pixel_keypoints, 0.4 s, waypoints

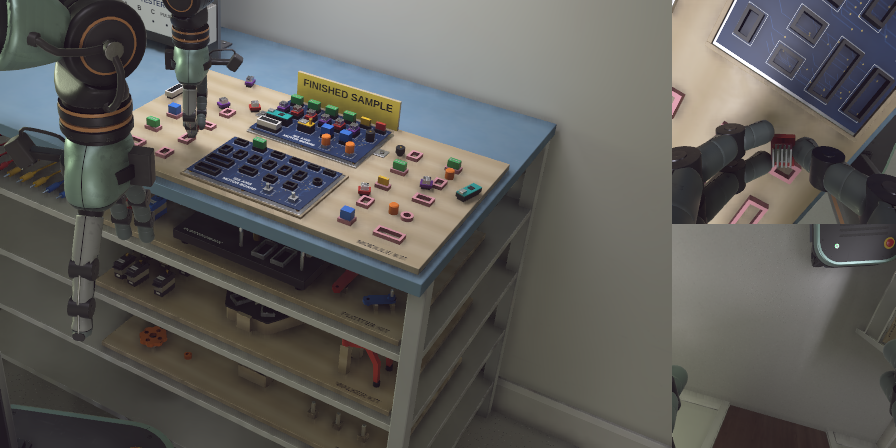R -208 43 842, -7 83 55, 13 -54 83, 126, tips 0 -75 146, 12 74 147, -12 74 147. L -242 -168 1548, -6 83 55, 2 56 -83, 12, tips 0 14 145, 12 -15 147, -12 -15 146. Base. Camera 1584, 6 -83 -55

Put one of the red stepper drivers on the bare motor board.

R266401500 L400260489402361495395353486t500495498i500504498m500505498 B500500500
